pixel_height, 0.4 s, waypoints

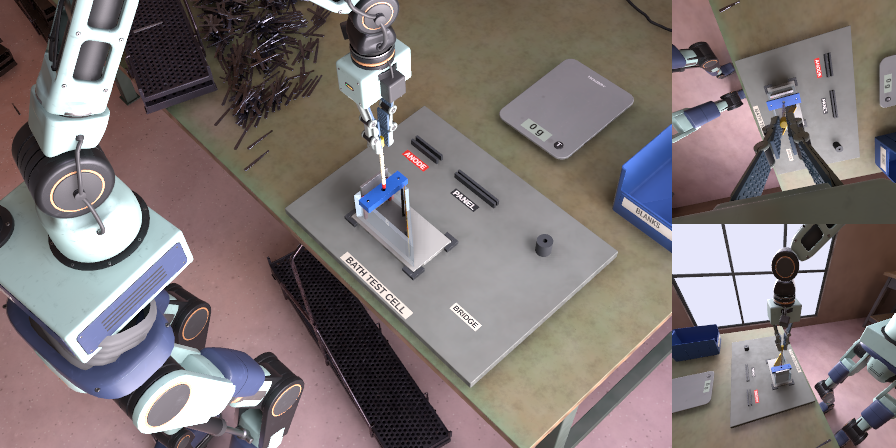R -28 1043 883, 0 100 0, 76 0 65, 11. Camera 1290, -8 82 57, 100 9 0

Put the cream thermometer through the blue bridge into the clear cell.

R380149214503500501489
